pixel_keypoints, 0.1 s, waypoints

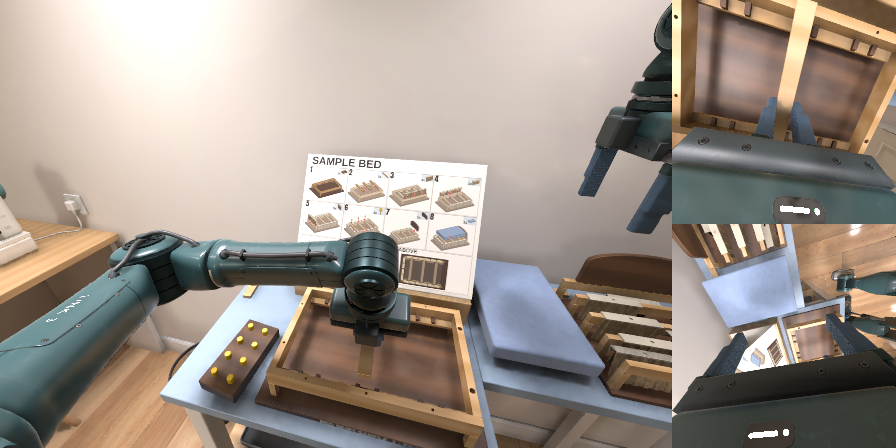R 388 -29 371, 1 88 48, -27 46 -84, 110. L 57 195 458, 7 70 71, 98 9 -19, 21. Base. Head 16 29. Camera 503, 0 -88 -48

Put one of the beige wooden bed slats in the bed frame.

R823331497749444500806501502 L539627509542677512531674503 B500500500
